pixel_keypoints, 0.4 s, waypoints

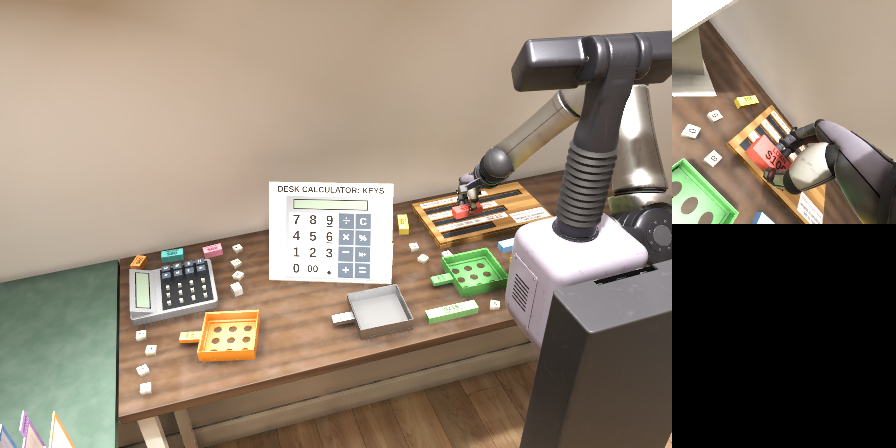R 319 -43 1484, 5 81 59, -29 -55 78, 22, tips 13 23 104, 20 57 106, 5 57 105, -8 36 46. Base. Camera 995, -5 -81 -59

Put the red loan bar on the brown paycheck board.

R625421547624485548619477540t501511497i499494499m500495498r500500500 B500500500
